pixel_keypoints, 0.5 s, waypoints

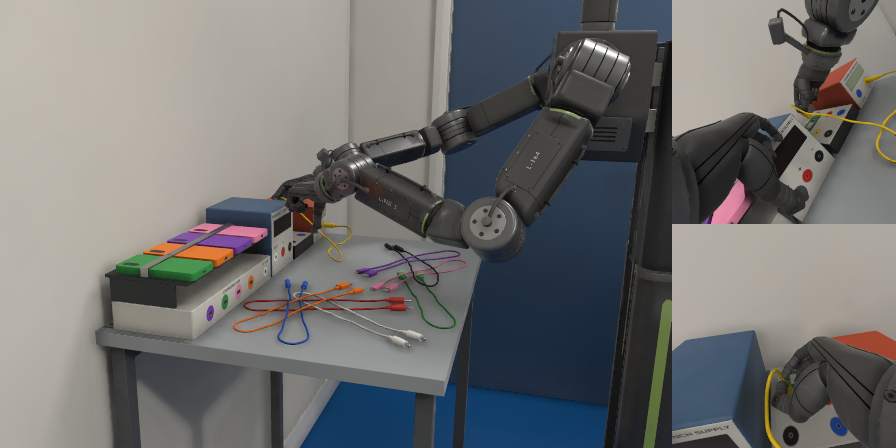R -132 -31 1496, -51 79 -35, -74 -19 65, 0, tips 14 31 90, 16 46 92, 5 37 55, -8 36 48, -18 34 44. L -72 -10 1370, -30 80 51, 62 58 -54, 44, tips 13 0 101, 13 -78 102, 6 -36 63, -8 -34 56, -17 -33 50. Base. Camera 1255, 1 -97 -24

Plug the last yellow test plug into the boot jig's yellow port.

R468436506439491505434488506t500503499i500497499m500500501r500499501l500500501 L482420500t500499500i500500500m500500500r500500500l500500500 B500500500
